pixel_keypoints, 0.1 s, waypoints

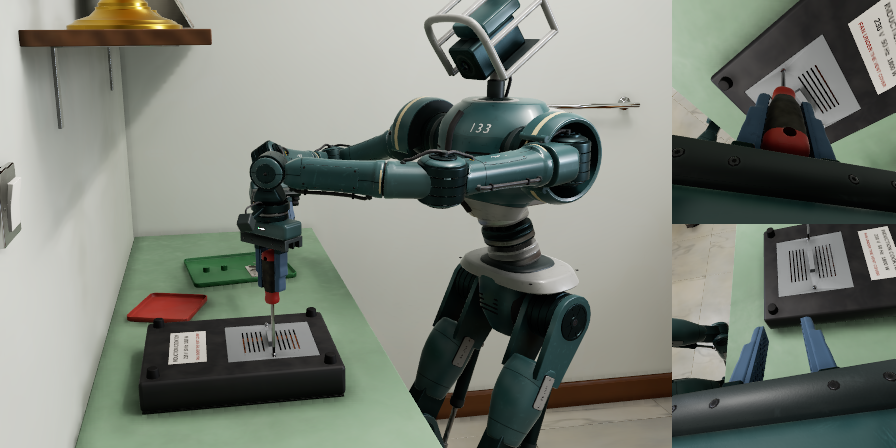R -122 6 1706, 21 80 -56, -96 6 -27, 36. L -118 107 1398, 0 97 25, -78 -16 60, 31. Base. Camera 659, -1 -97 -25

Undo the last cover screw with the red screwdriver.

R437441500 L434495500430589491441591508 B500500500
